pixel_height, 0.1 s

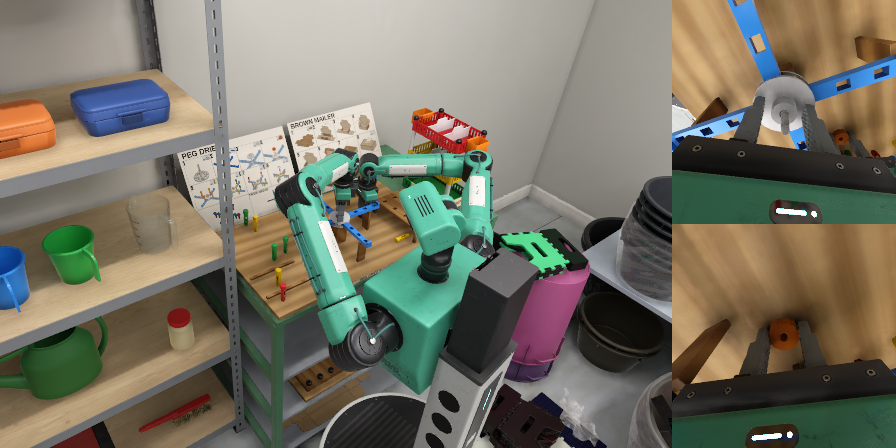R 183 1137 1606, -1 100 0, -35 -1 94, 33. L 88 1034 1451, 0 100 2, -7 -2 100, 44. Base. Camera 1166, 4 60 80, 100 -7 0

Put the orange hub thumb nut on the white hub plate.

R361212029500500500467 L339211140500500500505 B500500500
